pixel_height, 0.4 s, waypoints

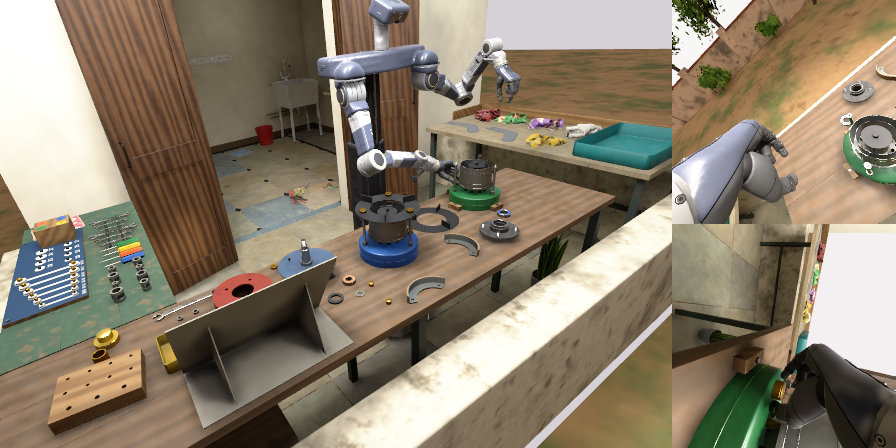R 514 708 1671, 73 57 -38, 46 0 89, 22, tips 15 21 124, 15 72 126, 7 43 74, -10 40 66, -22 39 59. L 713 359 1718, -1 100 0, -48 0 88, 16, tips 15 -25 124, 15 -68 126, 6 -44 75, -10 -40 66, -22 -39 60. Base. Camera 782, -4 47 88, 100 9 0

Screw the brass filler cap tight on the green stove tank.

R457180073500500500492t500505500i500494500m500500500r500500500l500500500 L504098423500500500499t500500500i500500500m500500500r500500500l500500500
